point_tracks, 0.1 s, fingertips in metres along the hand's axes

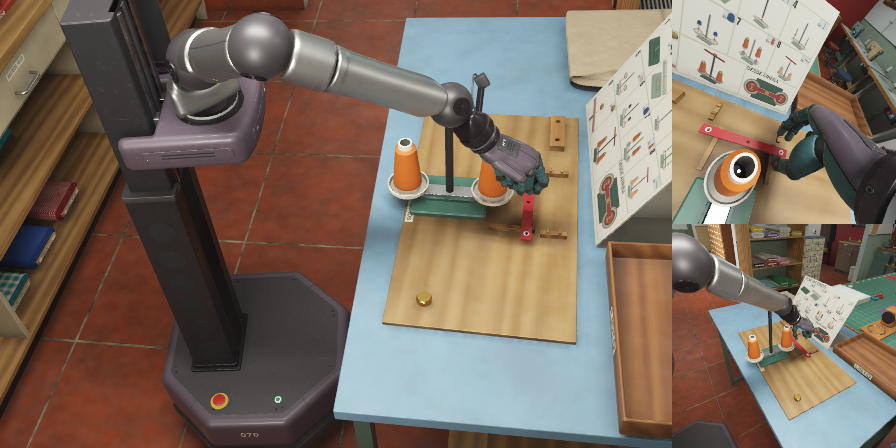R 341 -76 1488, 18 57 80, 92 19 -33, 32, tips 15 23 124, 23 71 126, 6 70 125, -10 40 66, -22 39 60. Base. Camera 1186, -11 -68 -73
0: (517.8, 140.7, 1.391)
1: (503.3, 180.1, 1.496)
2: (531.2, 184.9, 1.479)
3 thumb: (0.015, 0.023, 0.124)
4 index: (0.023, 0.071, 0.126)
5 middle: (0.006, 0.070, 0.125)
6 ring: (-0.010, 0.040, 0.066)
7 little: (-0.022, 0.039, 0.060)
base: (0.000, 0.000, 0.000)

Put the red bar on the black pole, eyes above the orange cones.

0: (532.1, 154.3, 1.420)
1: (514.3, 196.0, 1.520)
2: (542.5, 198.0, 1.508)
4 index: (0.023, 0.071, 0.125)
7 little: (-0.021, 0.039, 0.060)
